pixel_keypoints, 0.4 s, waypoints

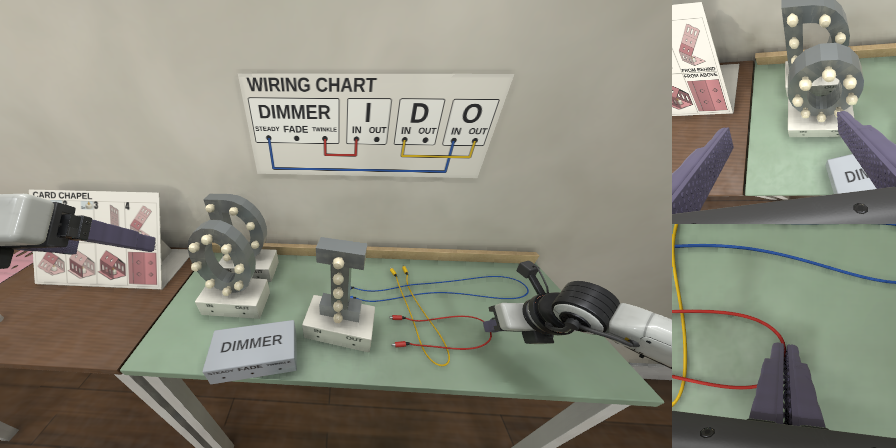R 387 255 589, 2 49 87, 100 2 -3, 3. L -367 33 379, -4 24 97, 100 -3 4, 111. Base. Head 2 34. Camera 589, 0 -83 -56

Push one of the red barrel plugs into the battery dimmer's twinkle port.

R682653532648661526655661526 L174505499314528498230532502 B499500500
